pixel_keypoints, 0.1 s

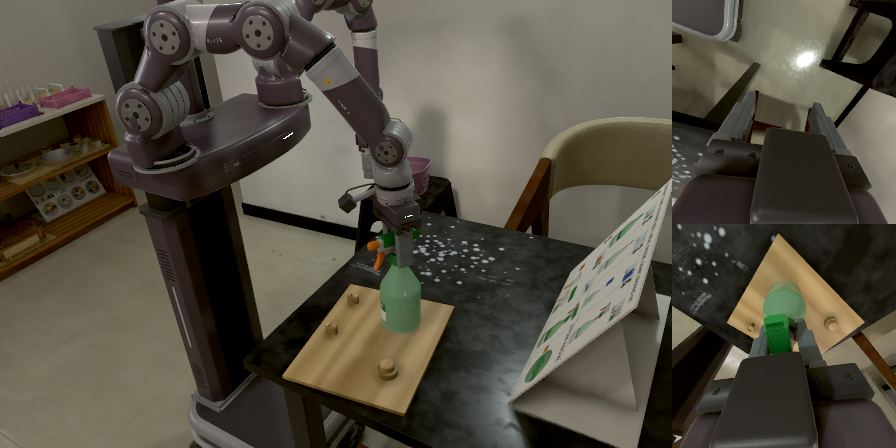R 119 58 1024, 12 86 50, 38 43 -82, 34. L 114 -167 1641, 10 86 50, 41 -49 77, 75. Base. Camera 1488, -10 -86 -49

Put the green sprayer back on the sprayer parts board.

R558460500556535496567551504 L534360500 B500500500
